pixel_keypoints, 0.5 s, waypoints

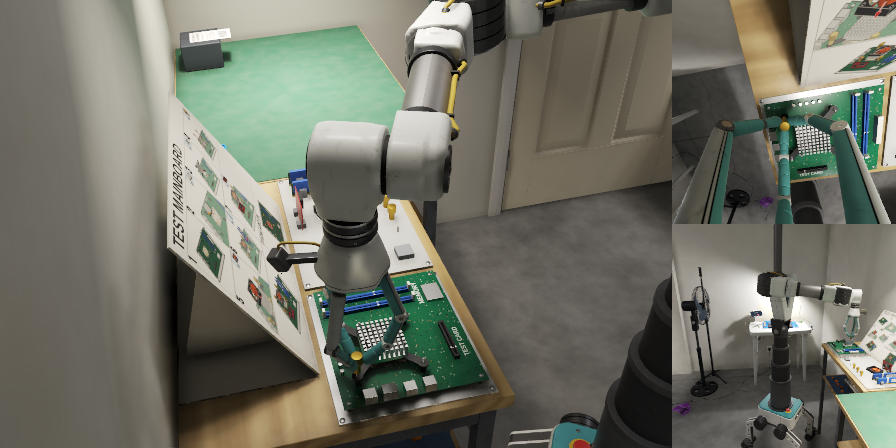R 26 170 800, 5 80 60, 47 -55 69, 11, tips 0 -11 199, 11 6 199, -10 6 199. Camera 681, -6 -80 -60

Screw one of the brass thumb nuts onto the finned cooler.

R516602507516711511523696501t500511496i485492494m514492494
